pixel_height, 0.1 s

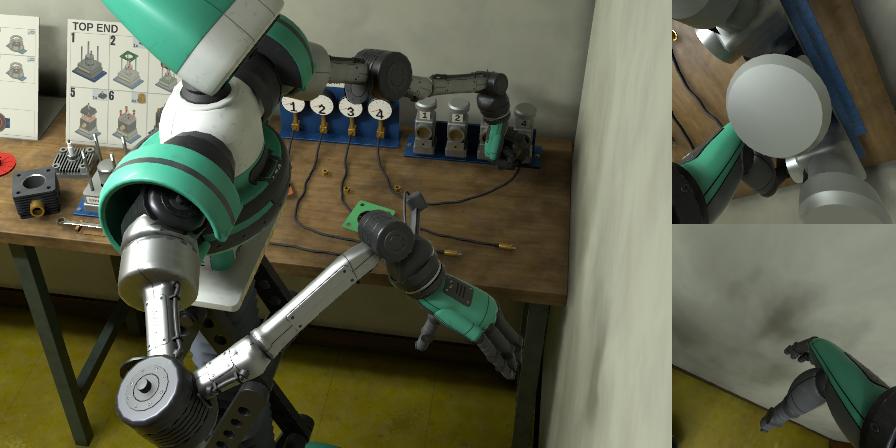R 137 961 877, 0 100 0, 97 0 -24, 96, tips 15 -12 123, 21 106 124, 4 106 125, -13 107 122, -28 104 102. L 379 1335 1784, 79 60 -12, 61 -79 8, 0, tips 14 -41 106, 18 -57 108, 7 -45 63, -10 -42 56, -22 -42 51. Base. Camera 1382, -2 64 76, 100 4 0

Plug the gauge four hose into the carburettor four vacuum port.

R466346422500500500500 L524157053502499499500t506481486i505521485m500500500r500500500l500500500 B500500500
